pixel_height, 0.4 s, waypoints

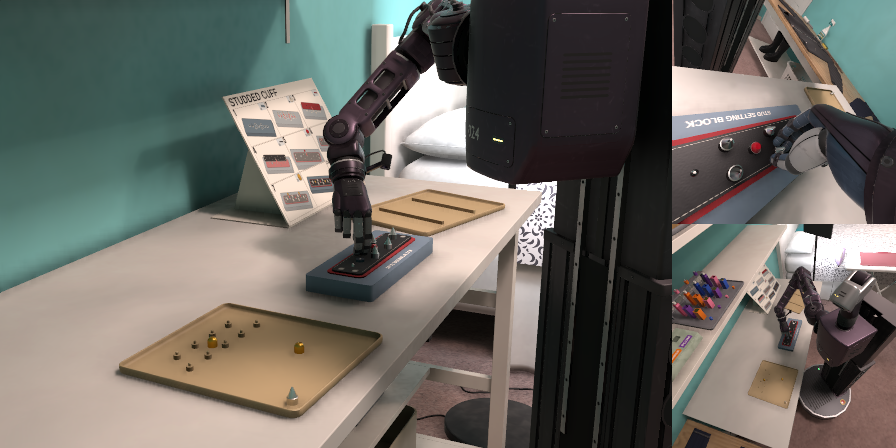R 41 424 1345, 0 100 -1, 14 -1 -99, 9, tips 12 28 105, 20 49 106, 5 50 105, -8 35 50, -18 35 45. Base. Camera 475, 0 27 96, 100 0 0

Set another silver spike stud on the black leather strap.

R359246051500500500510t500496500i500506500m500506500r500500500l501499502 B500500500
